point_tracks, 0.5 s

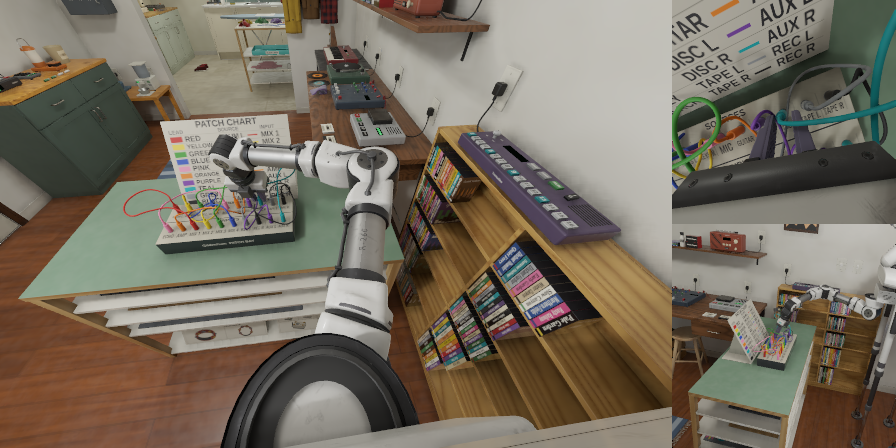R -257 -88 746, 2 37 93, 100 2 -3, 23. Base. Camera 1358, 0 -66 -75
0: (243.5, 176.1, 0.635)
1: (251.5, 196.5, 0.746)
2: (264.1, 196.7, 0.745)
base: (0.000, 0.000, 0.000)

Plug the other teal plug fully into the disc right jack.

0: (233.9, 170.5, 0.609)
1: (248.4, 192.6, 0.722)
2: (259.4, 195.8, 0.711)
